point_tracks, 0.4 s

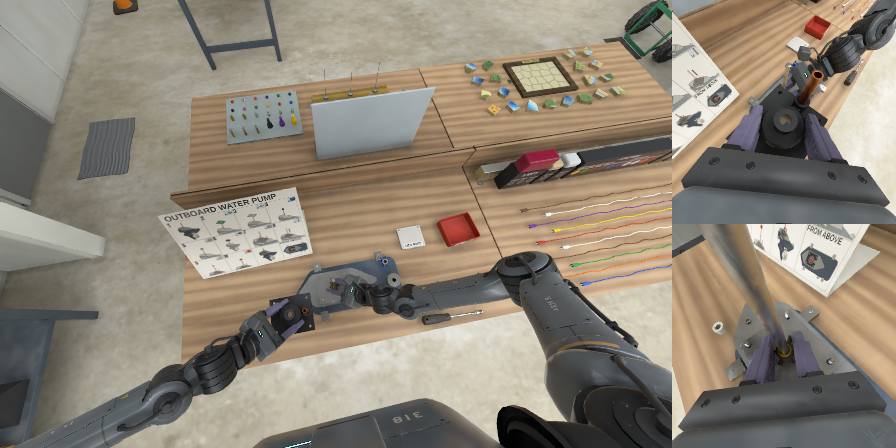R -10 220 865, -72 -1 70, 34 -88 34, 29. L -121 242 651, 58 -23 78, 65 71 -27, 59. Base. Head -12 69. Camera 967, 0 -36 -93
0: (358.6, 291.9, 0.781)
1: (329.7, 291.6, 0.856)
2: (334.4, 278.3, 0.873)
10: (251.6, 340.6, 0.557)
11: (298.6, 325.5, 0.640)
12: (281.0, 301.6, 0.662)
base: (0.000, 0.000, 0.000)
head: (-0.202, 1.200)

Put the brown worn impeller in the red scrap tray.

0: (359.1, 291.3, 0.764)
1: (329.9, 290.1, 0.840)
2: (334.0, 278.4, 0.854)
10: (251.5, 340.7, 0.557)
11: (297.4, 324.0, 0.641)
12: (282.0, 303.1, 0.660)
